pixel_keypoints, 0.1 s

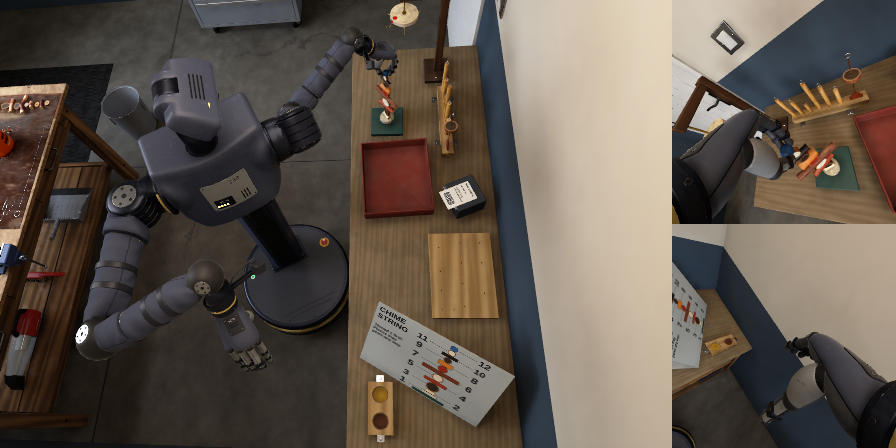R -179 259 1072, 11 38 92, 43 82 -39, 96, tips 15 -12 123, 21 106 124, 4 106 125, -13 107 122, -28 104 102. L 175 -536 1651, 11 37 92, -93 36 -4, 13, tips 16 -32 124, 24 -59 126, 6 -61 125, -10 -40 62, -21 -40 57. Camera 2424, -12 -38 -92

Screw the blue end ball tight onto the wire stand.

R406652500 L548236500546273501552272499t501475490i497513495m499511495r500500497l501500498
